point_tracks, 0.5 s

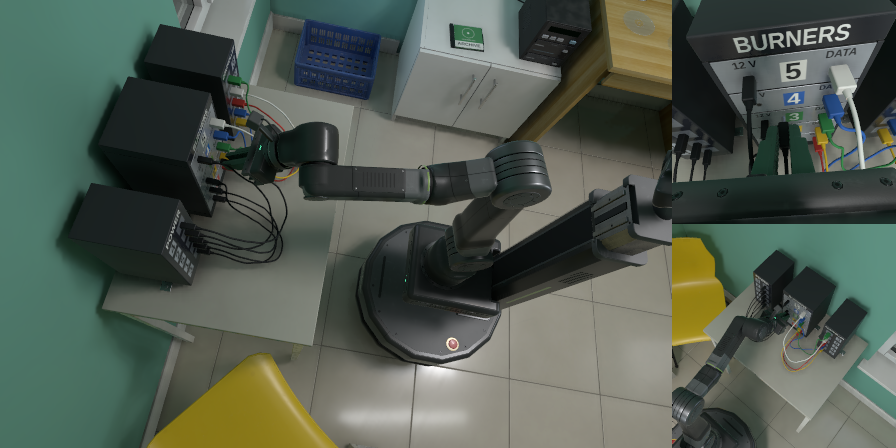R -220 -133 864, -83 4 55, 20 -90 38, 11. Base. Camera 1754, 11 -36 -93
0: (273.1, 152.1, 0.798)
1: (228.0, 166.1, 0.858)
2: (232.3, 153.7, 0.869)
base: (0.000, 0.000, 0.000)

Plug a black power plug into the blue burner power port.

0: (263.6, 162.1, 0.788)
1: (219.3, 174.6, 0.850)
2: (222.0, 166.3, 0.857)
